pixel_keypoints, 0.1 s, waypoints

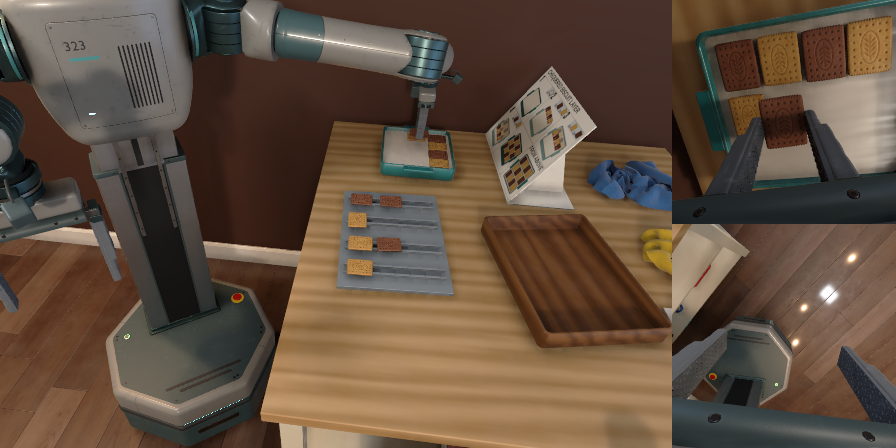R -406 92 665, -3 77 64, -88 28 -38, 128. L 273 -305 1448, -2 71 71, -12 70 -70, 47. Base. Camera 774, 3 -77 -64

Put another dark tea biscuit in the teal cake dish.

R197499500283566500173615500 L588310500582367502582352498 B500500499
